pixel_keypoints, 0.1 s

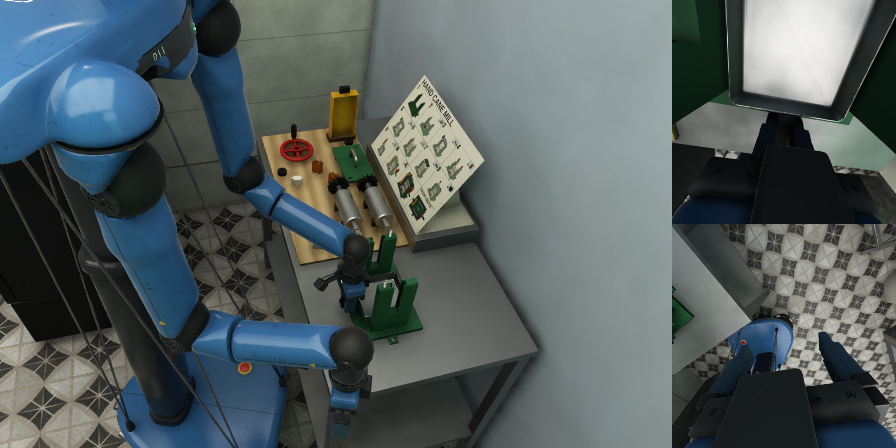R 13 360 1074, -6 68 73, -12 73 -68, 94. L 32 212 1458, -6 67 74, 27 72 -64, 23. Base. Camera 1253, 6 -68 -73

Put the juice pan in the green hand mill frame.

R510728500 L514579504512623509509614499 B500500500
